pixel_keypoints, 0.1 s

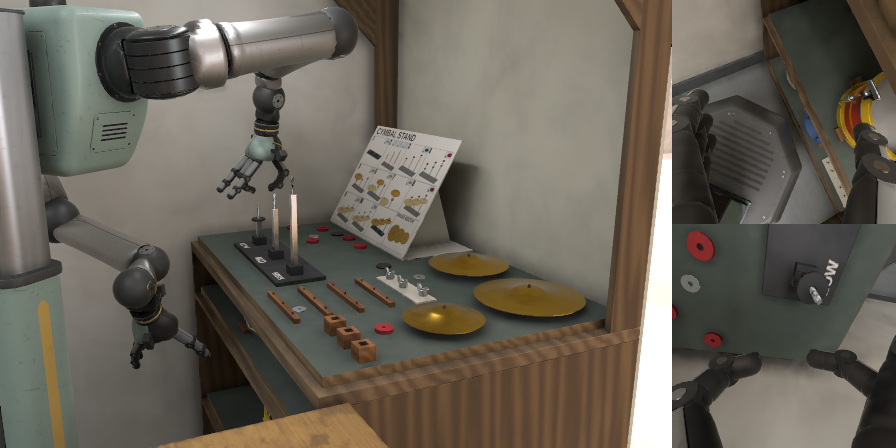R -184 -79 1609, -11 93 35, -78 13 -61, 37, tips 0 -28 129, 23 100 131, 0 27 131, -23 103 129. L -356 279 1402, 12 68 73, 99 -5 -12, 126, tips 0 76 145, 23 -74 147, 0 -74 147, -23 -74 147. Base. Camera 1254, -1 -97 -24

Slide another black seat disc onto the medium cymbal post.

R431381501438449503416453499t500498500i500503497m500501500r500500500 L318644500
